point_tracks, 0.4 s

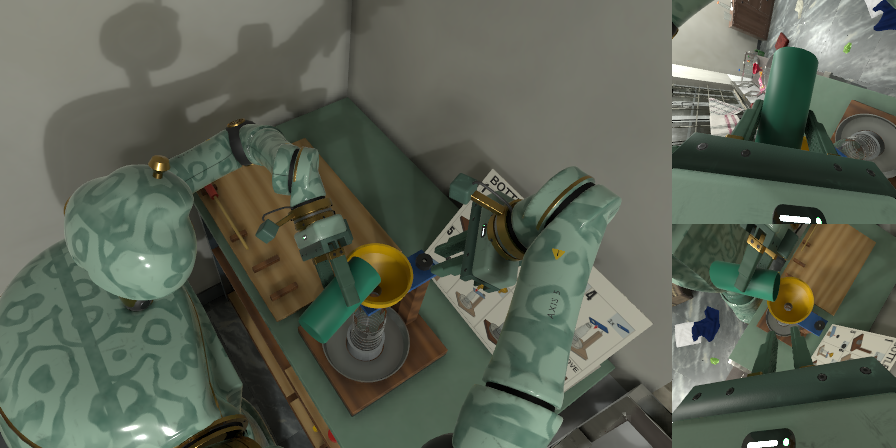R 149 50 681, -44 30 84, 26 -86 44, 20. L 11 113 753, 35 94 -5, -34 18 92, 56. Base. Camera 1845, 2 -59 -80
0: (506.5, 234.7, 0.580)
1: (440.1, 272.0, 0.672)
2: (444.8, 246.5, 0.690)
10: (314.9, 223.4, 0.759)
11: (333.7, 297.8, 0.788)
12: (351.3, 295.8, 0.718)
base: (0.000, 0.000, 0.000)

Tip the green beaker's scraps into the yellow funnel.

0: (506.6, 234.7, 0.580)
1: (440.1, 272.0, 0.672)
2: (444.8, 246.5, 0.690)
10: (325.4, 216.5, 0.775)
11: (335.4, 294.6, 0.779)
12: (358.4, 285.7, 0.723)
